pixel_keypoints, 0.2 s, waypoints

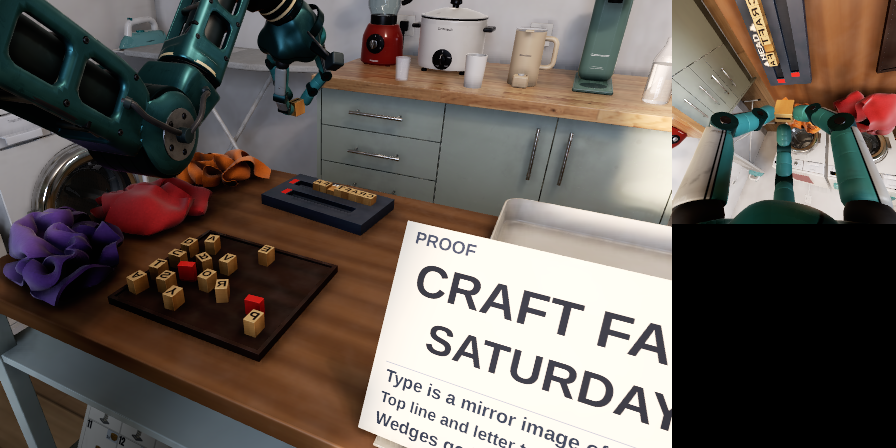R -71 -206 789, -6 59 81, -97 15 -18, 19, tips 0 -20 153, 18 10 152, -11 6 150. Base. Camera 406, 2 -88 -47

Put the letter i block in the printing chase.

R465188548472283542457286545t500504499i494496498m499500500 B500500500
